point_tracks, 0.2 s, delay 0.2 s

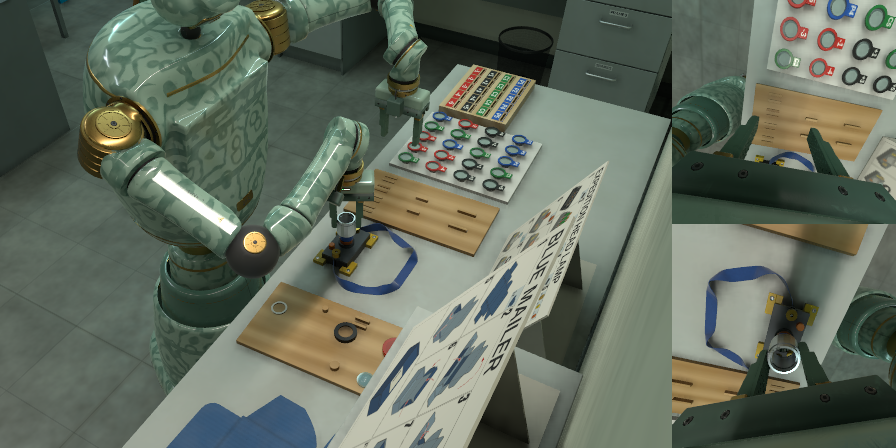R 22 -7 1421, 1 73 68, -100 0 2, 40. L 145 -202 1535, 1 73 68, 86 33 -38, 68. Base. Camera 1049, -2 -73 -68
0: (345.2, 175.2, 1.340)
1: (359.6, 219.9, 1.420)
2: (331.2, 219.8, 1.422)
10: (401.9, 88.1, 1.454)
11: (416.7, 139.6, 1.519)
12: (381.9, 128.7, 1.552)
base: (0.000, 0.000, 0.000)

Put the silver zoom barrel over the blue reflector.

0: (345.8, 178.7, 1.344)
1: (357.9, 223.0, 1.425)
2: (334.0, 222.9, 1.427)
10: (401.9, 88.1, 1.454)
11: (416.7, 139.6, 1.519)
12: (381.8, 128.7, 1.552)
